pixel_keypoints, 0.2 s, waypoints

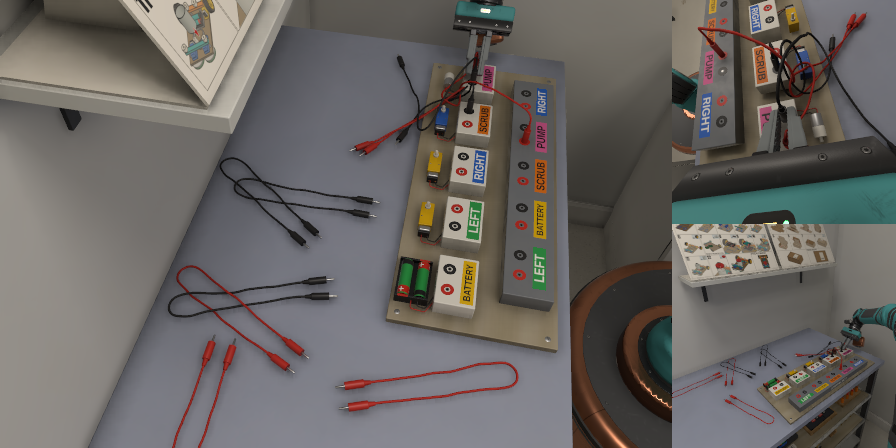R 274 -306 1253, -15 98 11, -98 -16 12, 11. Camera 852, 0 -63 -78

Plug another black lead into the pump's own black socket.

R646183506641276508630274506
